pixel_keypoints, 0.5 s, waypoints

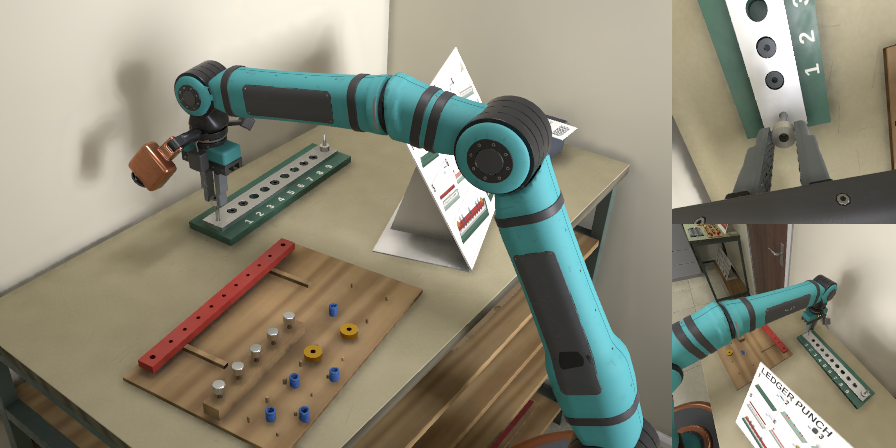R -232 -53 1522, 0 84 55, 82 31 -48, 21. Base. Camera 878, 0 -83 -55

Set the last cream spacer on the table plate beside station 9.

R374384505376463501383468508 B500500500
